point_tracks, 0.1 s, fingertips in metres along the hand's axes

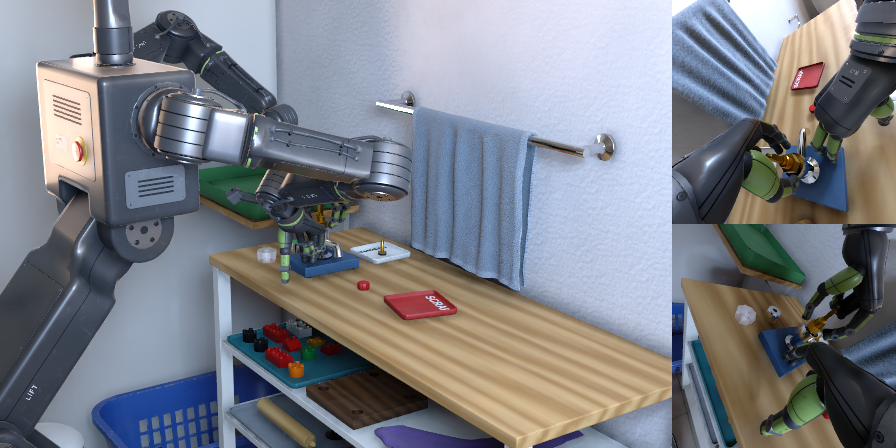R -77 86 2042, 2 94 34, 40 -32 86, 93, tips 15 -7 124, 24 101 125, 6 101 125, -10 40 66, -21 39 60. L -30 -9 2118, 0 96 30, -91 -12 40, 40, tips 15 -19 124, 24 -74 125, 6 -74 125, -10 -40 66, -21 -39 59. Base. Camera 681, 0 -96 -28
0: (294.3, 209.5, 2.001)
1: (284.1, 276.4, 1.993)
2: (308.3, 256.3, 2.090)
3 thumb: (0.015, -0.007, 0.124)
4 index: (0.024, 0.101, 0.125)
5 middle: (0.006, 0.101, 0.125)
6 ring: (-0.010, 0.040, 0.066)
7 little: (-0.021, 0.039, 0.060)
10: (319.9, 162.3, 2.083)
11: (307.5, 216.8, 2.130)
12: (333.4, 220.2, 2.106)
13 thumb: (0.015, -0.019, 0.124)
14 index: (0.024, -0.074, 0.125)
15 middle: (0.006, -0.074, 0.125)
16 ring: (-0.010, -0.040, 0.066)
17 little: (-0.021, -0.039, 0.059)
base: (0.000, 0.000, 0.000)

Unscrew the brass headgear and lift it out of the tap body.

0: (294.9, 212.0, 2.003)
1: (284.0, 278.5, 1.994)
2: (308.0, 260.1, 2.089)
5 middle: (0.006, 0.096, 0.126)
10: (319.1, 162.7, 2.084)
11: (308.4, 216.5, 2.136)
12: (331.3, 221.3, 2.103)
14 index: (0.024, -0.075, 0.125)
15 middle: (0.006, -0.075, 0.125)
17 little: (-0.022, -0.040, 0.059)
